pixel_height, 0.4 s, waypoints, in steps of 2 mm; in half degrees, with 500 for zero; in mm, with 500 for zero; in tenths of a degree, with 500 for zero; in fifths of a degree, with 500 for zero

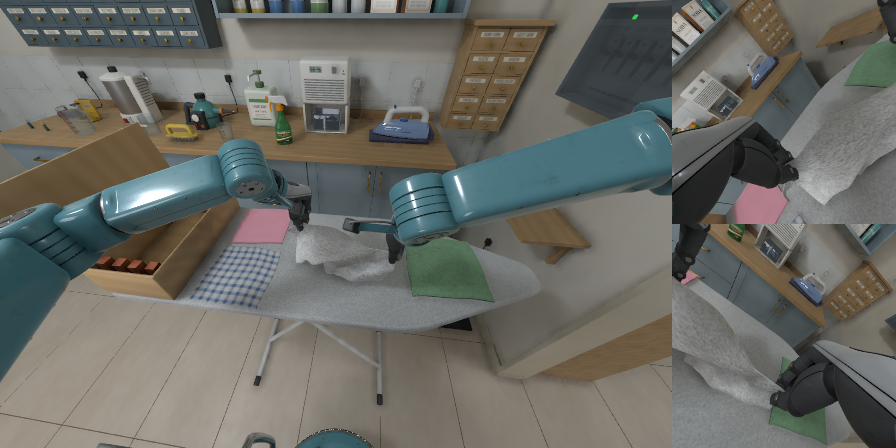R 121 369 299, -2 100 -5, 35 5 94, 0, tips 15 39 124, 20 53 126, 4 53 124. L -84 368 394, 0 100 -1, -38 -1 -93, 0, tips 16 -40 125, 23 -51 126, 5 -48 125. Base. Head 6 43. Camera 1395, 0 68 73, 100 0 0

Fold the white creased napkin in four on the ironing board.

R397232534500500500500t501516494i500489496m500497499 L300203534500496500500t501481492i497512494m500505498 B500500500
